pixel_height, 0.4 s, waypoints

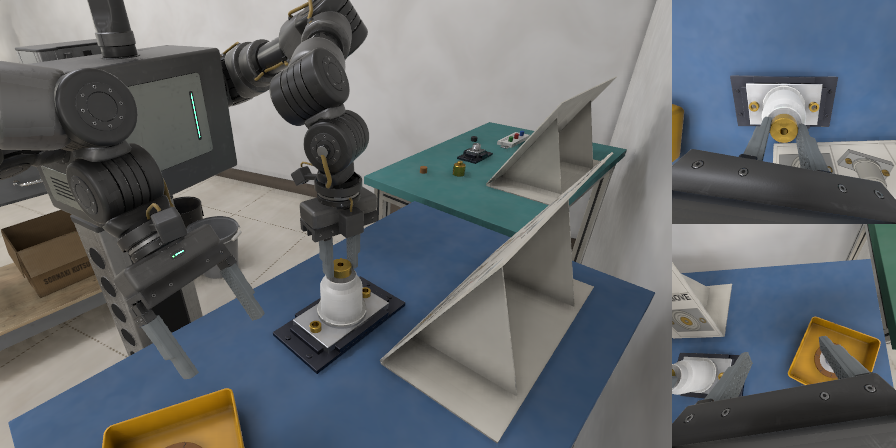R -141 342 338, 51 80 -33, -54 0 -84, 94. L -3 387 536, 0 100 0, 86 0 52, 35. Base. Camera 510, -1 50 87, 100 3 0

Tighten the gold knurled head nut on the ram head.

R221335167 L339263123500607500490 B500500500
